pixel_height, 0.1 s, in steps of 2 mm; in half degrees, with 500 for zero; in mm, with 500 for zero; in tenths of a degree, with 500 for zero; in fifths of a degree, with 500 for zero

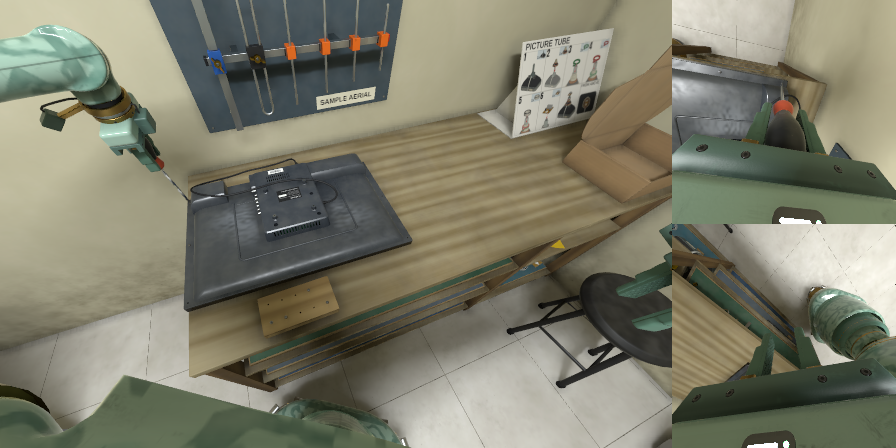R 370 296 101, -1 100 0, -20 -1 -98, 30. L -406 346 444, -10 98 17, -31 -20 93, 35. Base. Head 11 53. Camera 1264, 0 80 60, 100 0 0

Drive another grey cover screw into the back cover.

R642305484 L153158458500500500465 B500500500
